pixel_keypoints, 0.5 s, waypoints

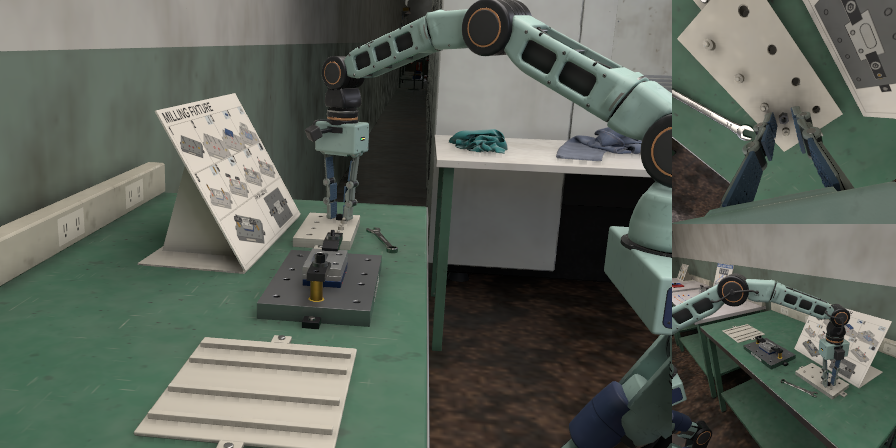R 8 -31 1520, -3 97 25, -87 -15 47, 25. Base. Camera 387, 3 -97 -25

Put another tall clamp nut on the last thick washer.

R505393500510479502496475499 B500500500
